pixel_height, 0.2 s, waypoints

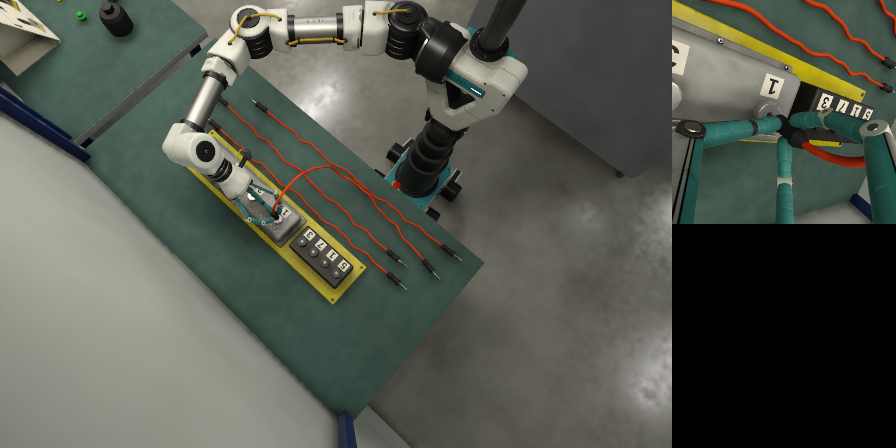R -179 1025 290, 47 84 -27, 50 -51 -70, 12, tips 0 -10 198, 13 6 198, -12 7 198. Camera 1141, 0 97 25, 100 0 0

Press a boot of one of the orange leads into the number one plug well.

R274215100500500500506t500504499i467494486m533492486
